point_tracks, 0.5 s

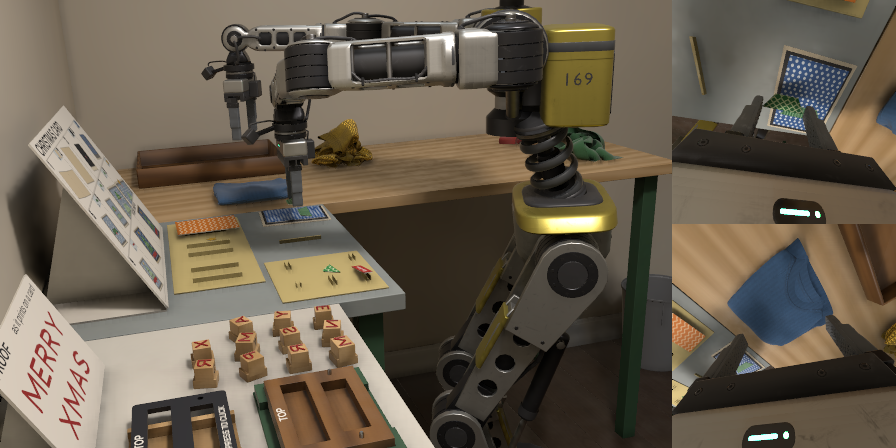R -213 -219 1648, 5 95 30, 19 -30 94, 110. L -83 -56 1436, 5 96 29, -20 -27 94, 57. Base. Camera 419, -5 -95 -30
0: (239.1, 77.1, 1.612)
1: (235.1, 134.3, 1.587)
2: (252.1, 124.5, 1.708)
10: (289.7, 136.8, 1.401)
11: (291.2, 190.9, 1.472)
12: (296.8, 199.8, 1.400)
base: (0.000, 0.000, 0.000)

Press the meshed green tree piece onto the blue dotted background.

0: (239.1, 77.1, 1.612)
1: (235.1, 134.4, 1.587)
2: (252.1, 124.5, 1.708)
10: (289.6, 141.6, 1.439)
11: (291.4, 194.2, 1.508)
12: (296.2, 202.7, 1.441)
